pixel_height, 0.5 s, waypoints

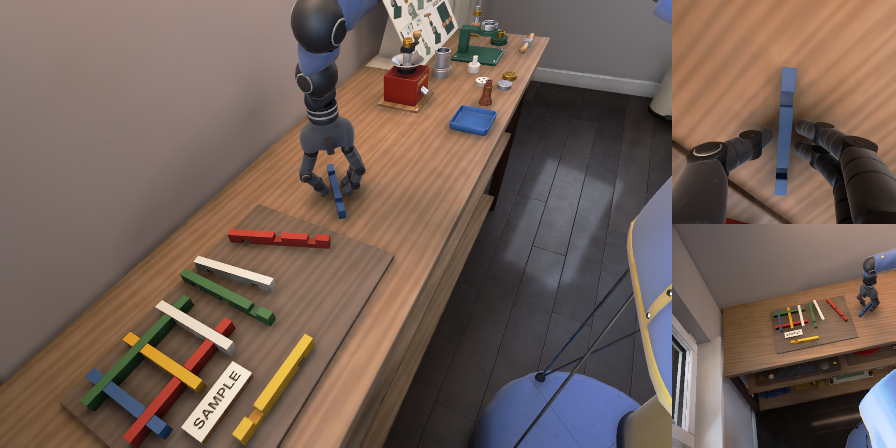R -55 565 681, 3 100 2, 99 -3 17, 28, tips 0 -26 176, 15 25 178, -15 25 178. Camera 590, -7 71 70, 100 9 0

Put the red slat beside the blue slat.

R333175054500500500503t500498500i500501500m500501500
